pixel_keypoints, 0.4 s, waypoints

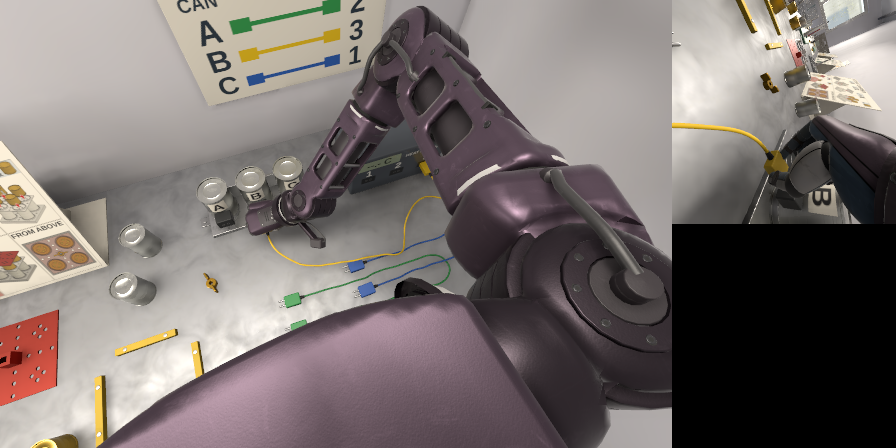R -158 4 681, -18 4 98, -94 27 -18, 9, tips 12 25 104, 13 55 105, 5 37 53, -8 36 47, -18 35 43. Base. Head -26 65. Camera 676, 0 -42 -91

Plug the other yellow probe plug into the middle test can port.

R425488509432491506424495508t506537480i508464479m500500500r500499500l501499501 B500500500
